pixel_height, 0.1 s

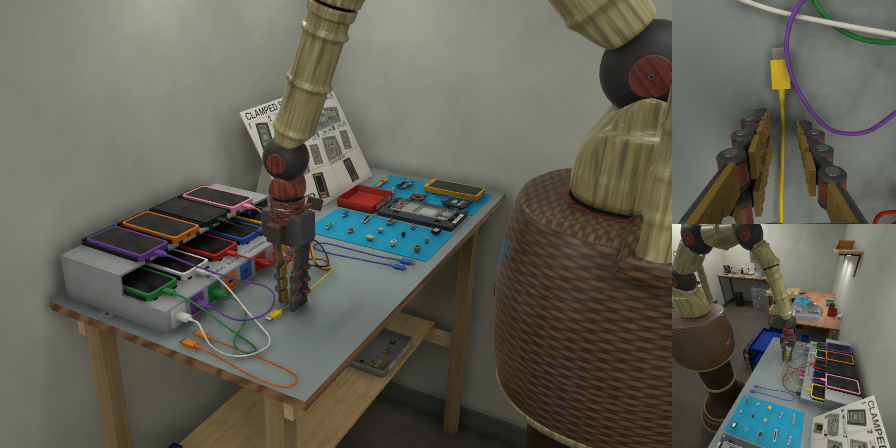R -84 639 1108, 1 100 0, -83 1 56, 23. Base. Camera 662, 0 40 91, 100 -1 0

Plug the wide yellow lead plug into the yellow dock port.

R286297021500500500500 B500500500
